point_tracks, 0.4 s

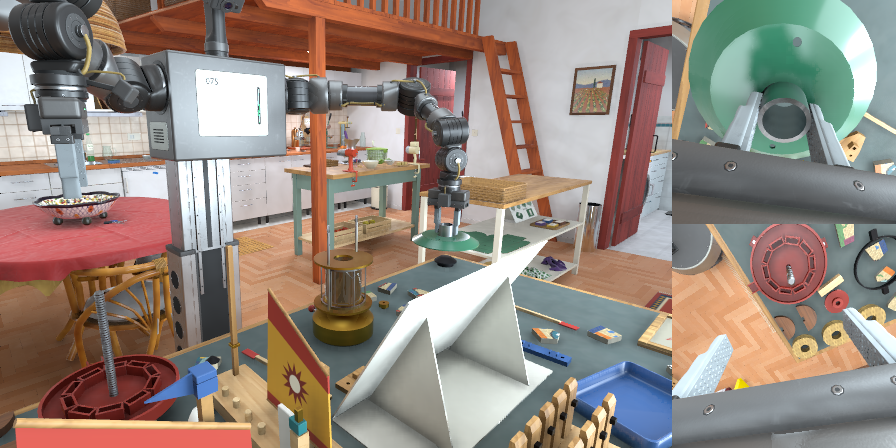R -385 -59 620, 0 97 24, 44 21 -87, 110. L 330 16 1254, 0 97 24, 83 13 -54, 43. Base. Camera 490, 0 -97 -24
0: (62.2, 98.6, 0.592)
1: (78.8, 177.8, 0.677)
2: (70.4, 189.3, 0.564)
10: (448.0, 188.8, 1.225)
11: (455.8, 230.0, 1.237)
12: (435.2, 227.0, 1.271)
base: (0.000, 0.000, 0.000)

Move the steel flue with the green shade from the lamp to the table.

0: (62.3, 98.2, 0.592)
1: (78.8, 177.6, 0.677)
2: (70.3, 188.9, 0.564)
10: (445.9, 222.9, 1.249)
11: (452.1, 262.8, 1.263)
12: (435.0, 259.6, 1.291)
